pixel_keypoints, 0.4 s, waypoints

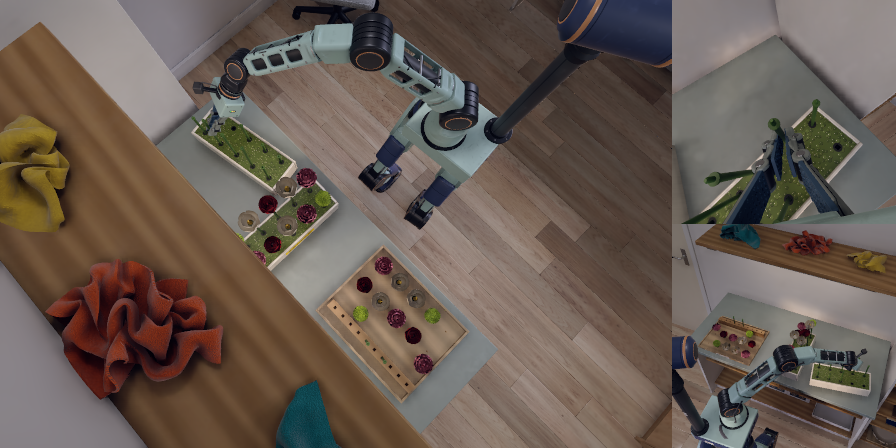R -391 -303 1158, -52 38 76, -41 -90 17, 7. Base. Camera 1260, 0 -18 -98

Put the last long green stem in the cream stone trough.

R388322505379366503375349505 B500500500
